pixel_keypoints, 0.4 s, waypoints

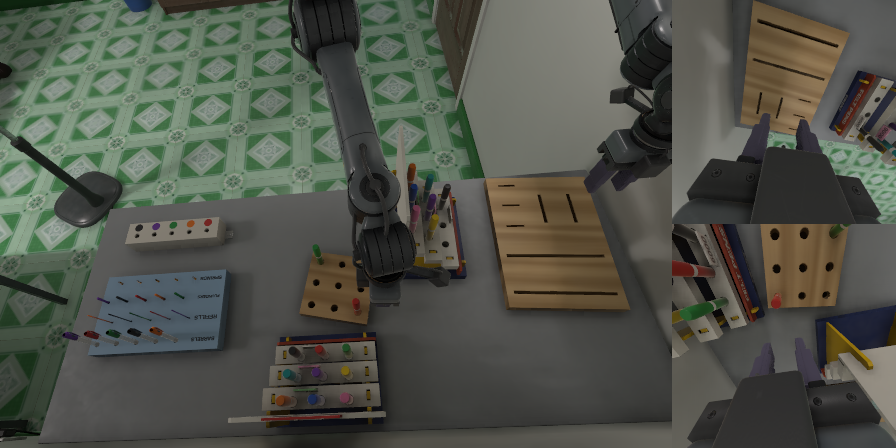R 90 131 677, 9 46 88, 2 -89 46, 32. L 501 -77 651, 9 46 88, -100 7 7, 39. Base. Camera 838, -10 -47 -88

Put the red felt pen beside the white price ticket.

R515578552518627544517589543 L811372500 B500500500
